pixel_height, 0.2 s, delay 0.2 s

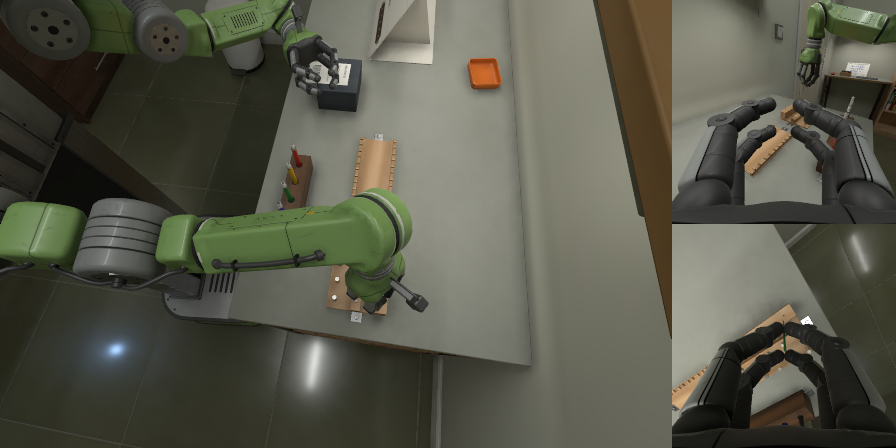R 47 577 100, 11 99 -9, -67 0 -75, 0, tips 19 -7 147, 18 8 147, -18 7 146, -18 -7 146. L -52 527 550, 44 0 -90, -90 0 -44, 18, tips 18 17 147, 18 -17 147, -18 -17 147, -18 17 146. Base. Camera 716, -4 93 37, 100 5 0

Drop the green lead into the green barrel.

R355252189500500501501t500502499i500498499m500499500r500501500 L323079190500500500499t500500500i500500500m500500500r500500500 B500500500
